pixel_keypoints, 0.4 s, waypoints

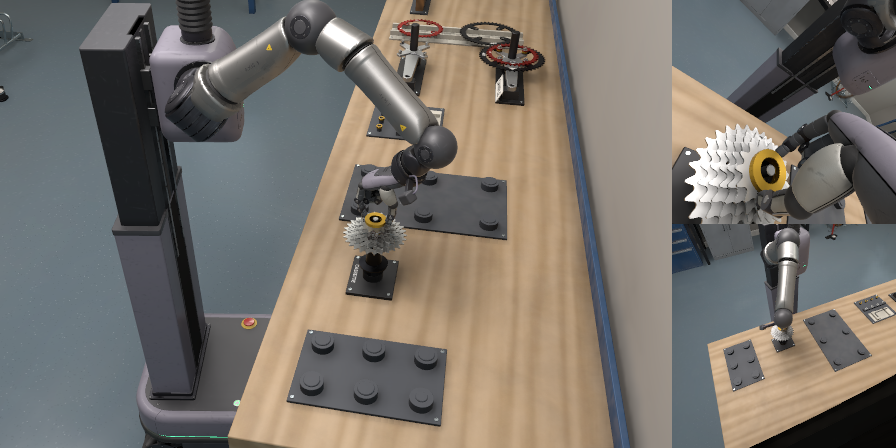R 70 -14 1263, -2 78 62, -84 -35 41, 23, tips 6 13 104, 13 59 105, 5 38 53, -8 37 47. Base. Camera 916, 0 -79 -62

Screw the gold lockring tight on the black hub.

R542404498545494495533479501t499499500i501501500m500500500r500499501 B500500500
